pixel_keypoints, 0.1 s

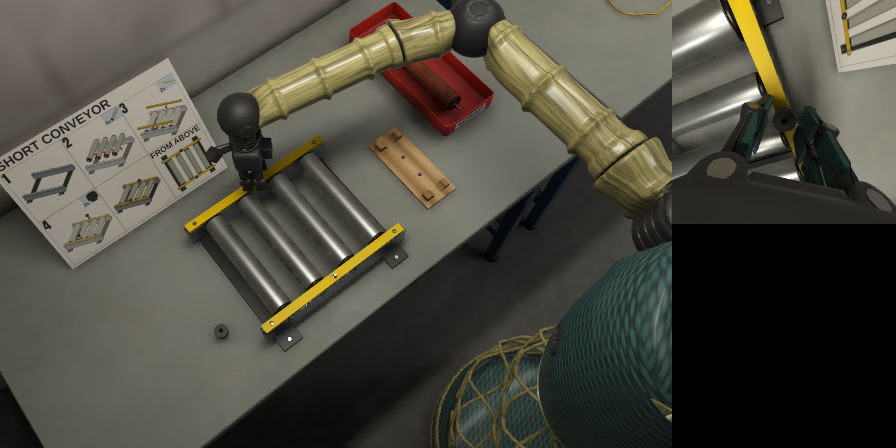R -180 -108 1435, 0 42 91, -2 -91 41, 39. Base. Camera 1371, -1 -41 -91

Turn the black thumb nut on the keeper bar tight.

R411383501424441501412410500 B500500500
